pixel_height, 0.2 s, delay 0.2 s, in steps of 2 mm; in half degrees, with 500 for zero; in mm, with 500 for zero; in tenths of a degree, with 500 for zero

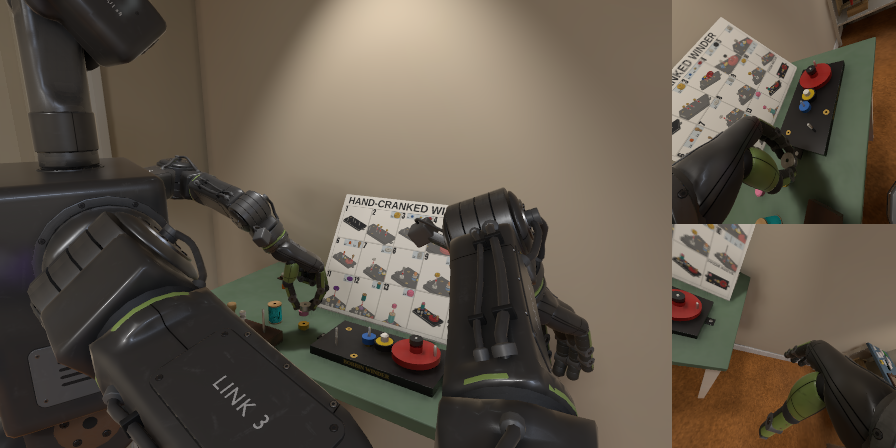R 214 297 440, -1 100 0, 84 1 54, 96, tips 15 -12 123, 21 106 124, 4 106 125, -13 107 122, -28 104 102. L -66 374 819, -1 100 -1, -98 -1 -20, 17, tips 15 -29 124, 24 -60 125, 6 -61 125, -10 -42 56, -22 -42 51. Base. Camera 1264, 0 24 97, 100 1 0

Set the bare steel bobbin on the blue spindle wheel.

R521376484500500500500t500500500i500500500r500500500l500500500 L349308445500468499486t501488497i499506498m500505498r500500500l501501501 B500500500
